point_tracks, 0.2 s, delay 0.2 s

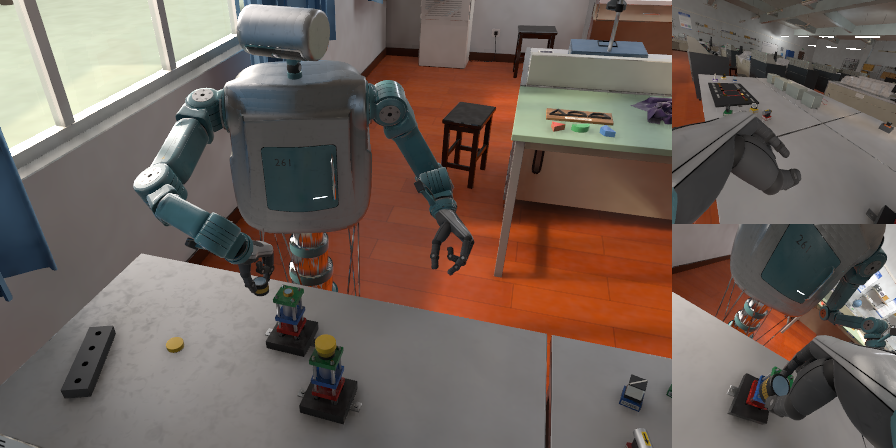R -171 131 1204, 4 83 55, 57 -47 67, 17, tips 15 24 125, 15 68 126, 6 45 63. L 244 96 1204, -42 89 -20, -83 -29 49, 11, tips 15 -28 124, 15 -66 125, 6 -44 74. Base. Camera 1770, -4 -83 -55
0: (252.7, 237.3, 1.138)
1: (253.7, 285.3, 1.191)
2: (264.7, 276.3, 1.216)
3: (0.015, 0.024, 0.125)
4: (0.015, 0.068, 0.126)
5: (0.006, 0.045, 0.063)
10: (462.6, 218.8, 1.228)
11: (436.3, 263.4, 1.212)
12: (449.2, 267.9, 1.197)
13: (0.015, -0.028, 0.124)
14: (0.015, -0.066, 0.125)
15: (0.006, -0.044, 0.074)
base: (0.000, 0.000, 0.000)

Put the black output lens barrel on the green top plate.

0: (271.1, 232.5, 1.151)
1: (274.5, 278.7, 1.208)
2: (278.4, 272.8, 1.226)
3: (0.016, 0.041, 0.120)
4: (0.017, 0.052, 0.121)
10: (462.6, 218.8, 1.228)
11: (436.2, 263.4, 1.212)
12: (449.2, 267.9, 1.197)
15: (0.007, -0.044, 0.074)
